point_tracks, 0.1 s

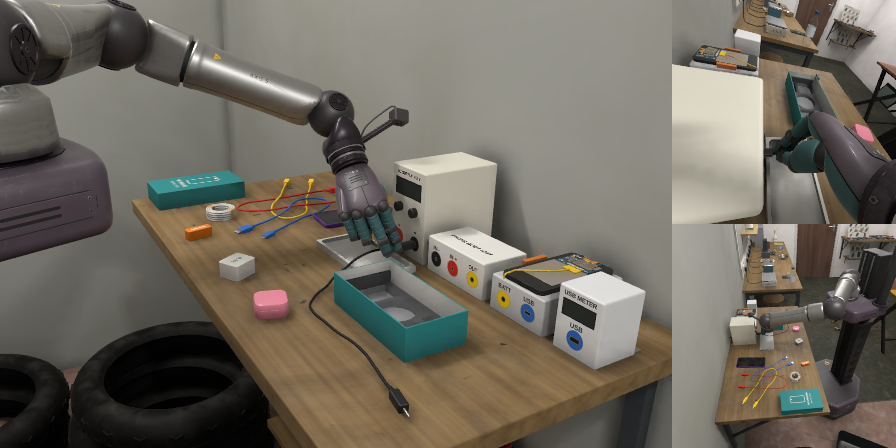R 85 35 984, 35 88 34, 6 34 -94, 0, tips 14 44 124, 25 48 125, 6 51 125, -10 41 65, -22 40 59. Base. Camera 408, 0 -94 -35
0: (363.8, 176.5, 0.943)
1: (388.3, 243.0, 0.993)
2: (390.2, 247.8, 0.974)
3: (0.014, 0.044, 0.124)
4: (0.025, 0.048, 0.125)
5: (0.006, 0.051, 0.125)
6: (-0.010, 0.041, 0.065)
7: (-0.022, 0.040, 0.059)
base: (0.000, 0.000, 0.000)

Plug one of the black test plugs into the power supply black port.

0: (370.2, 174.6, 0.949)
1: (394.7, 240.3, 1.000)
2: (396.8, 245.0, 0.982)
3: (0.023, 0.090, 0.089)
4: (0.015, 0.024, 0.110)
5: (0.003, 0.025, 0.107)
6: (-0.010, 0.040, 0.062)
7: (-0.021, 0.039, 0.056)
